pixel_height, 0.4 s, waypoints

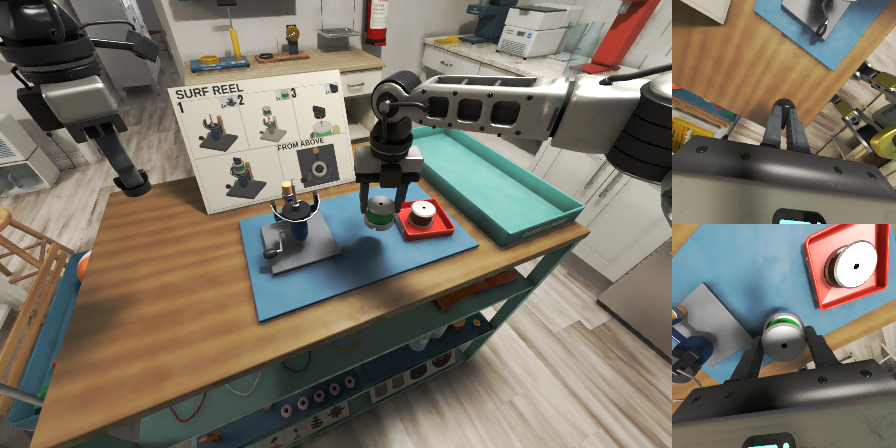R 89 351 415, 0 100 1, 100 0 3, 57. L -276 204 306, 0 100 0, 65 0 -76, 9. Base. Head -7 44. Camera 472, 0 70 72, 100 0 0

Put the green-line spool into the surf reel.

R374166212499530500490 L128173268500500500491 B500500500 E500500
